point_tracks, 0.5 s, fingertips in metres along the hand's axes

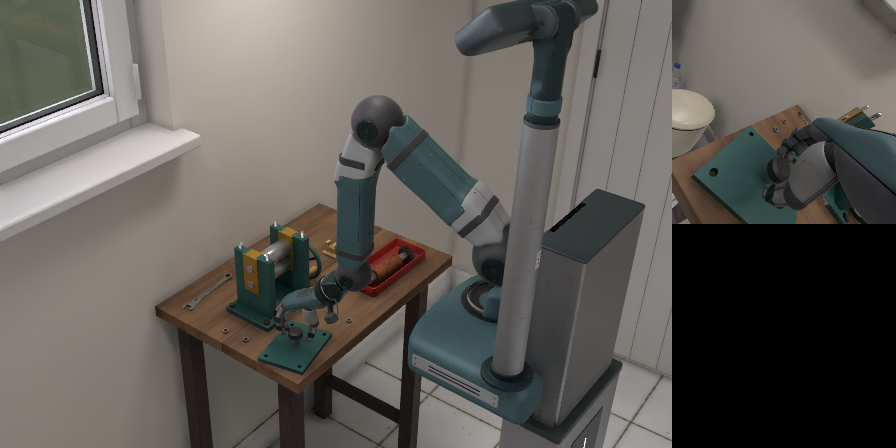R -88 243 1947, -8 81 59, -91 -30 29, 43, tips 15 19 124, 24 77 125, 7 77 125. Base. Camera 1266, 0 -85 -52
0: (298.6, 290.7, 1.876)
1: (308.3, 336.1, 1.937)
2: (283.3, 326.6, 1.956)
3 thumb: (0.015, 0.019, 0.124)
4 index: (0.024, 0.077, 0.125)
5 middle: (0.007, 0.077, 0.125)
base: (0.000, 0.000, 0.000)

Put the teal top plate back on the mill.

0: (298.7, 297.3, 1.885)
1: (308.2, 342.0, 1.946)
2: (283.8, 332.8, 1.964)
4 index: (0.023, 0.075, 0.125)
5 middle: (0.007, 0.075, 0.126)
